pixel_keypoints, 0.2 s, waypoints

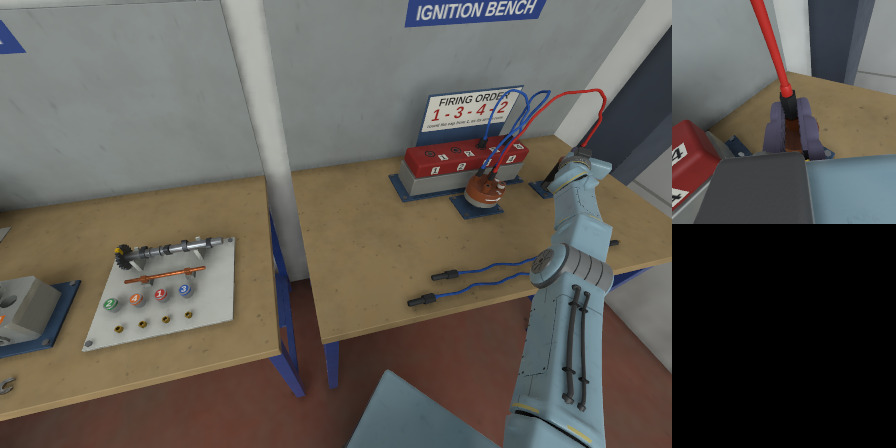R 729 -220 808, 56 -62 55, 83 42 -36, 13. Base. Camera 630, 0 -65 -76

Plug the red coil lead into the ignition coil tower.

R736420498734388494742391500 B500500500
